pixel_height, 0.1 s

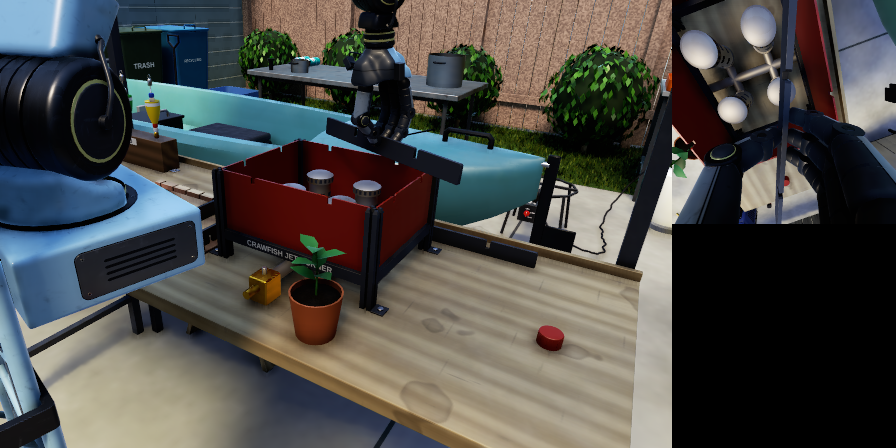R 101 253 990, 9 99 5, 80 -10 59, 1, tips 0 -13 175, 30 11 177, 0 11 178, -30 11 178. Base. Camera 544, 1 42 91, 100 -3 0

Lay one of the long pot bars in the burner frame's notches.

R362129291501482500499t500527485i500486494m500485493r500484493 B500500500
